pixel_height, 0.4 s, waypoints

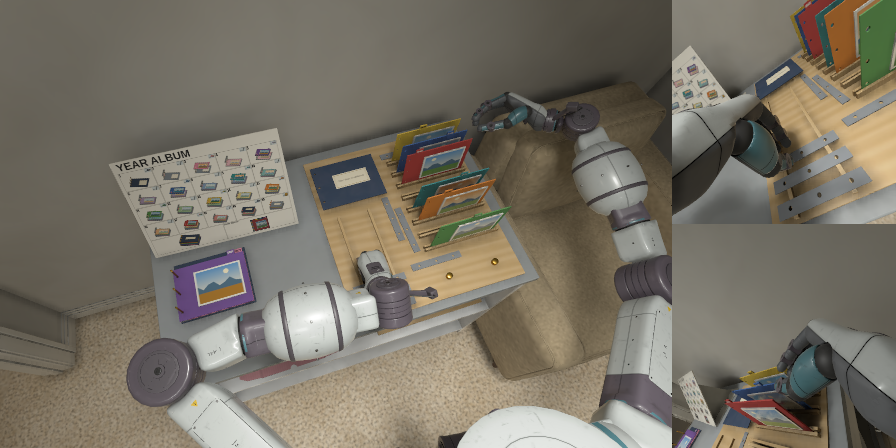R 414 904 769, -91 32 -28, -29 2 96, 13, tips 21 41 154, 30 74 155, 6 75 155. L 96 1022 336, 0 100 1, 30 1 -95, 13, tips 21 -41 153, 30 -75 155, 6 -74 154. Base. Camera 1080, 0 90 44, 100 0 0

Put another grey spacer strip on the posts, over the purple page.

R478126155503500502500t500500500i501500499m500501500 L372280058500500500501t500500500i500499500m500500500 B500500500
